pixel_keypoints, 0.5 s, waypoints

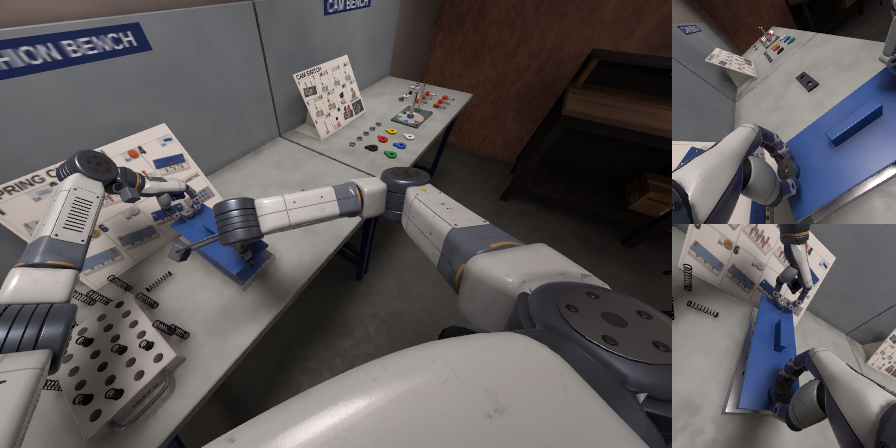R -234 67 571, 0 66 76, -57 -62 54, 24, tips 15 28 124, 24 67 125, 7 67 125, -10 41 57, -21 40 52. L -437 -37 659, 0 66 75, -58 61 -54, 24, tips 16 -28 124, 23 -66 125, 6 -67 125, -10 -41 57, -21 -40 52. Base. Camera 586, 0 -65 -76

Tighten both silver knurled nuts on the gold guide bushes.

R391489499409544505407530495t502515496i499493498m499493498r499501498l500501499 L328431500346484509357476493t500484496i499505498m500508497r499499499l500499499 B500500500
